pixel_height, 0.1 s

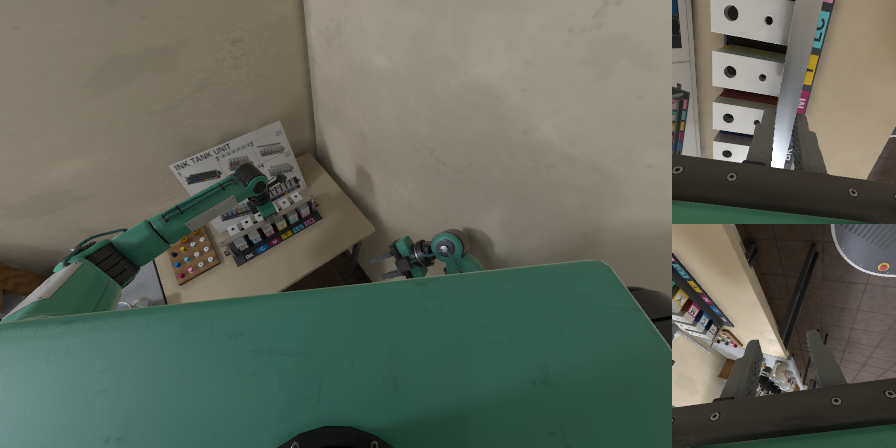R 131 643 211, -67 74 -3, 48 41 -77, 44. L -240 698 418, -1 100 0, 56 0 -83, 17. Base. Head -6 61. Camera 828, 0 87 49, 100 0 0

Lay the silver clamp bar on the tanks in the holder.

R379267185 L269217129500500499483 B500500500 E500500
